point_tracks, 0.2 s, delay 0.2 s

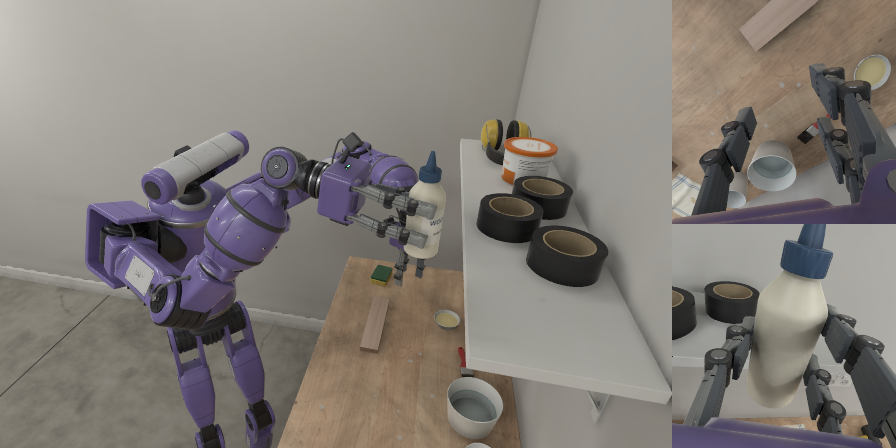R 137 -16 683, 91 32 -26, -39 46 -79, 53. L 203 146 1263, 0 86 50, 62 -39 68, 61. Camera 1064, 0 -87 -50
0: (352.1, 190.2, 0.715)
1: (426.8, 203.4, 0.712)
2: (415.9, 223.9, 0.654)
10: (408.0, 238.2, 1.202)
11: (411.1, 266.4, 1.290)
12: (397.2, 279.5, 1.235)

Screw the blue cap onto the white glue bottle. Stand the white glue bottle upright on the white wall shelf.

0: (368.1, 194.6, 0.709)
1: (443.1, 208.8, 0.703)
2: (434.8, 227.4, 0.651)
10: (407.8, 238.0, 1.202)
11: (411.0, 266.3, 1.290)
12: (397.1, 279.3, 1.235)
